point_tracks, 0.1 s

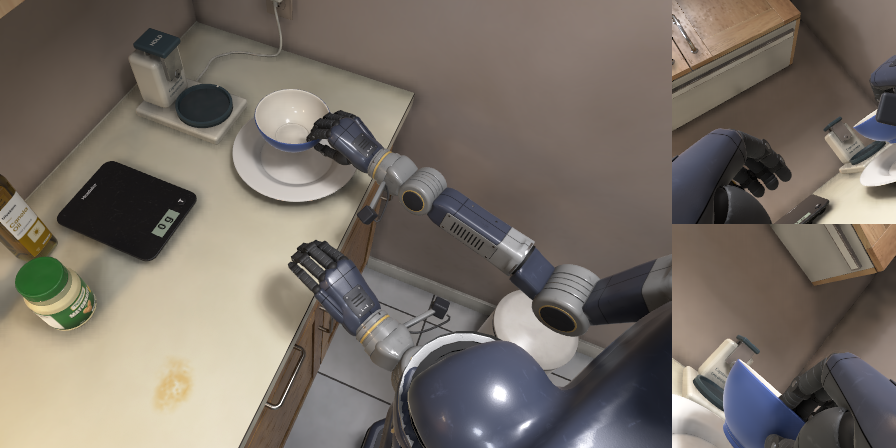R -38 -160 976, -63 -16 76, -47 -71 -53, 4, tips 15 35 124, 21 56 125, 5 52 125, -13 56 121, -27 63 108. L -31 69 822, -58 -22 79, 34 81 48, 50, tips 15 -14 124, 21 -79 125, 3 -80 125, -13 -80 122, -28 -82 109. Camera 837, 5 -54 -84
0: (355.8, 143.1, 0.884)
1: (318.2, 145.7, 0.982)
2: (312.4, 136.1, 0.970)
3: (0.015, 0.035, 0.124)
4: (0.021, 0.056, 0.125)
5: (0.005, 0.052, 0.125)
6: (-0.013, 0.056, 0.121)
7: (-0.027, 0.063, 0.108)
10: (361.5, 288.1, 0.727)
11: (323.9, 280.7, 0.838)
12: (308.5, 248.0, 0.805)
13: (0.015, -0.014, 0.124)
14: (0.021, -0.079, 0.125)
15: (0.003, -0.080, 0.125)
16: (-0.013, -0.080, 0.122)
17: (-0.028, -0.082, 0.109)

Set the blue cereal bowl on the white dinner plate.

0: (355.6, 149.1, 0.893)
1: (317.8, 150.0, 0.990)
2: (312.9, 142.0, 0.979)
3: (0.015, 0.063, 0.111)
4: (0.021, 0.045, 0.120)
5: (0.004, 0.049, 0.123)
6: (-0.012, 0.050, 0.119)
7: (-0.026, 0.062, 0.109)
10: (361.6, 288.0, 0.728)
11: (324.0, 280.6, 0.839)
12: (308.6, 247.8, 0.805)
15: (0.004, -0.080, 0.125)
17: (-0.027, -0.082, 0.109)
